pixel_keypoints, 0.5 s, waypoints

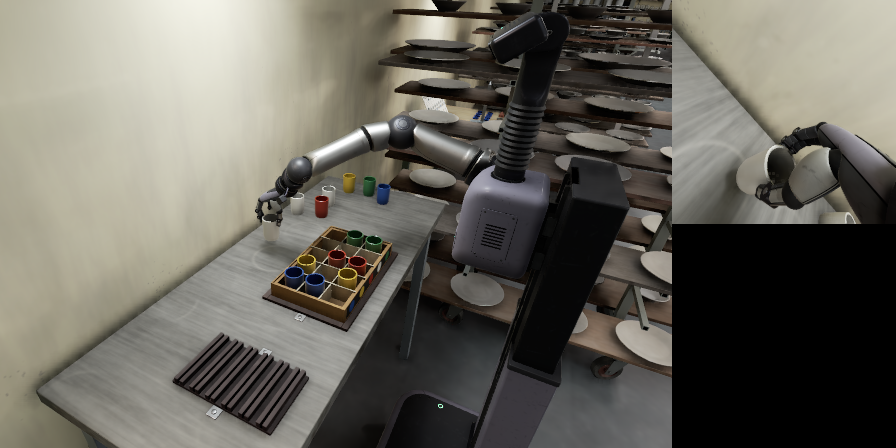R -194 -11 1169, -4 86 50, -88 -27 39, 42, tips 13 11 105, 20 65 105, 6 66 105, -8 34 49. Base. Camera 696, 4 -86 -50

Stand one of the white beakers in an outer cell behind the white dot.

R456422475461483473452474479t501512499i499495500m500494499r500501498 B500500500
